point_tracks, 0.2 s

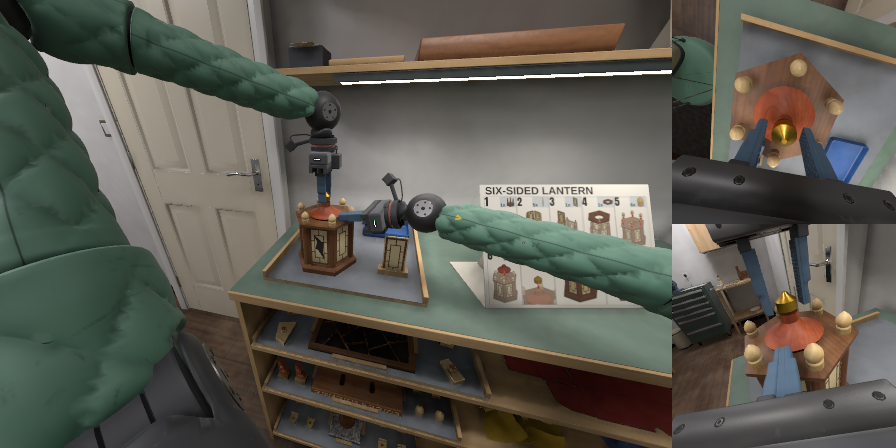R 21 -20 605, -87 2 50, 45 -39 80, 0. L -31 -80 625, 1 90 43, 22 -42 88, 42. Base. Camera 419, 0 -90 -43
0: (386.4, 213.7, 0.545)
1: (341.2, 217.0, 0.597)
2: (344.3, 214.3, 0.613)
10: (322.5, 149.6, 0.573)
11: (326.7, 191.2, 0.652)
12: (320.7, 198.1, 0.598)
base: (0.000, 0.000, 0.000)

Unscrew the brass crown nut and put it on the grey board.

0: (385.4, 216.0, 0.549)
1: (340.8, 220.2, 0.601)
2: (343.9, 217.5, 0.617)
10: (322.7, 149.9, 0.574)
11: (331.1, 192.1, 0.647)
12: (316.2, 197.6, 0.604)
